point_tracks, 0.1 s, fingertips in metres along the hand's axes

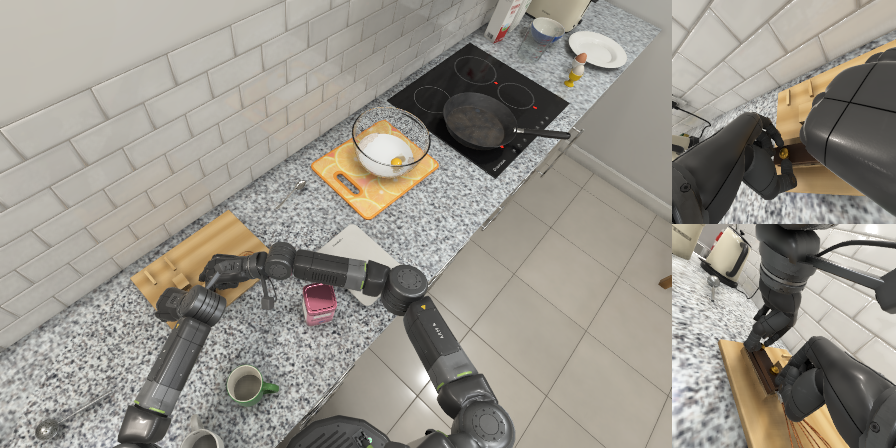R -325 165 1022, -55 46 70, -84 -24 -50, 0, tips 21 44 80, 18 44 123, 6 43 74, -10 40 66, -22 39 60. L -382 218 998, -10 51 86, 92 37 -12, 11, tips 17 -28 107, 18 -65 108, 7 -43 74, -10 -40 64, -22 -40 59. Base. Camera 1046, 10 -51 -85
0: (226.1, 269.4, 0.938)
1: (213.7, 287.3, 1.027)
2: (206.0, 286.1, 1.017)
3 thumb: (0.021, 0.044, 0.080)
4 index: (0.018, 0.044, 0.123)
5 middle: (0.006, 0.043, 0.074)
6 ring: (-0.010, 0.040, 0.066)
7 little: (-0.022, 0.039, 0.060)
10: (172.0, 292.0, 0.895)
11: (189.6, 311.3, 0.996)
12: (178.9, 306.5, 1.000)
13 thumb: (0.017, -0.028, 0.107)
14 index: (0.018, -0.065, 0.108)
15 middle: (0.007, -0.043, 0.074)
16 ring: (-0.010, -0.040, 0.064)
17 little: (-0.022, -0.040, 0.059)
base: (0.000, 0.000, 0.000)

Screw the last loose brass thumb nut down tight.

0: (227.1, 271.8, 0.952)
1: (216.0, 289.5, 1.043)
2: (208.4, 288.4, 1.033)
3 thumb: (0.022, 0.044, 0.080)
4 index: (0.020, 0.035, 0.118)
6 ring: (-0.010, 0.040, 0.067)
10: (172.8, 291.6, 0.896)
11: (191.3, 308.7, 1.000)
12: (178.7, 309.1, 0.997)
14 index: (0.018, -0.066, 0.107)
16 ring: (-0.010, -0.040, 0.066)
